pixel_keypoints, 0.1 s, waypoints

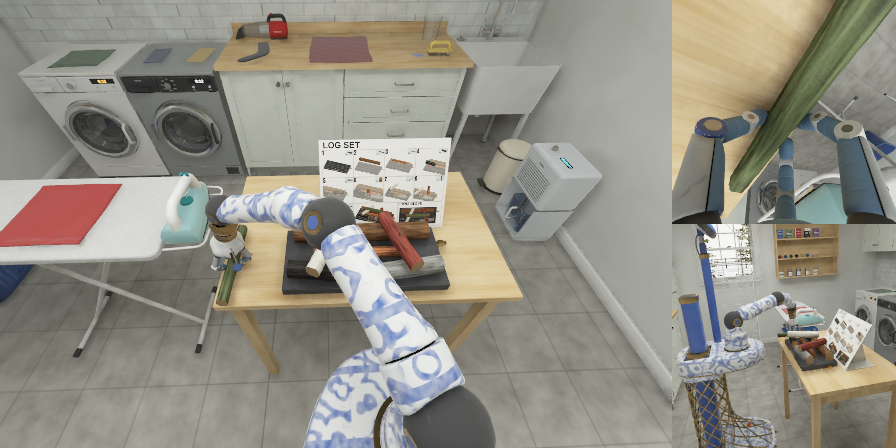R -328 116 893, -20 60 78, -98 -13 -15, 34, tips 0 -30 146, 18 14 144, -18 14 144. Base. Head -2 49. Camera 769, 0 -66 -75

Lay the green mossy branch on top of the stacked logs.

R391520495400554494387552496t500516495i496488496m503488497 B500500500 E499500
